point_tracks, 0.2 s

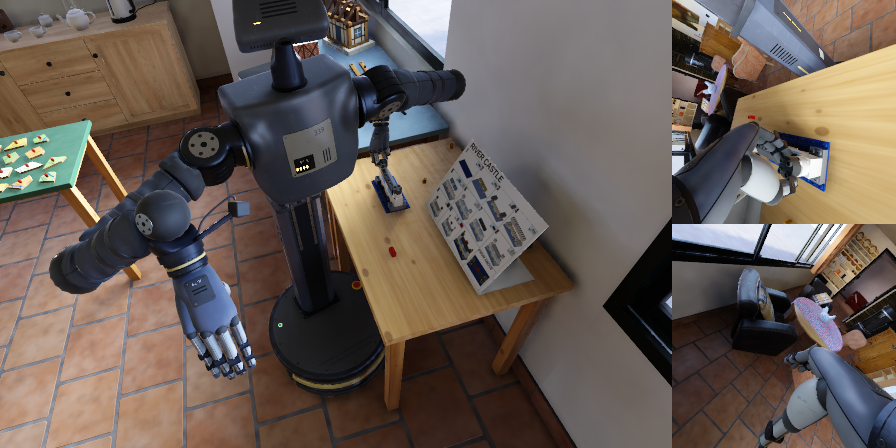R -165 178 640, 8 68 73, 48 61 -62, 96, tips 15 -12 123, 21 106 124, 4 106 125, -13 107 122, -28 104 102. L 184 -244 1533, 41 66 64, 45 -75 49, 26, tips 15 -26 124, 23 -67 125, 6 -66 125, -11 -43 56, -22 -41 51. Base. Camera 1075, -8 -68 -73
0: (210.4, 292.1, 0.552)
1: (222.8, 306.2, 0.676)
2: (245.9, 362.6, 0.604)
3: (0.015, -0.012, 0.123)
4: (0.021, 0.106, 0.124)
5: (0.004, 0.106, 0.125)
6: (-0.013, 0.107, 0.122)
7: (-0.028, 0.104, 0.102)
10: (371.5, 135.6, 1.457)
11: (384.5, 156.3, 1.544)
12: (379.9, 164.2, 1.522)
13: (0.015, -0.026, 0.124)
14: (0.023, -0.067, 0.125)
15: (0.006, -0.066, 0.125)
16: (-0.011, -0.043, 0.056)
17: (-0.022, -0.041, 0.051)
base: (0.000, 0.000, 0.000)

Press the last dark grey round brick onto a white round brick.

0: (210.3, 292.0, 0.552)
1: (222.7, 306.1, 0.676)
2: (245.8, 362.4, 0.604)
10: (371.6, 137.6, 1.462)
11: (383.7, 159.2, 1.547)
12: (380.7, 164.5, 1.532)
13: (0.017, -0.045, 0.119)
14: (0.022, -0.059, 0.123)
15: (0.006, -0.057, 0.122)
16: (-0.010, -0.043, 0.056)
17: (-0.021, -0.042, 0.052)
